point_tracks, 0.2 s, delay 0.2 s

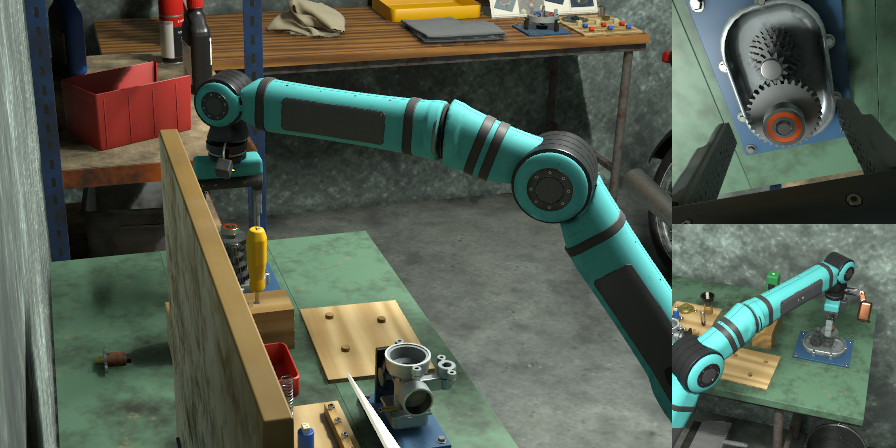R -183 -1 1930, 0 92 39, -97 9 -23, 80. Base. Camera 1730, 0 -92 -39
0: (226.5, 156.9, 1.883)
1: (257.4, 219.9, 1.941)
2: (200.1, 225.4, 1.918)
base: (0.000, 0.000, 0.000)

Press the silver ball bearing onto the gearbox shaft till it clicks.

0: (224.6, 123.7, 1.860)
1: (264.7, 187.7, 1.922)
2: (189.0, 194.4, 1.892)
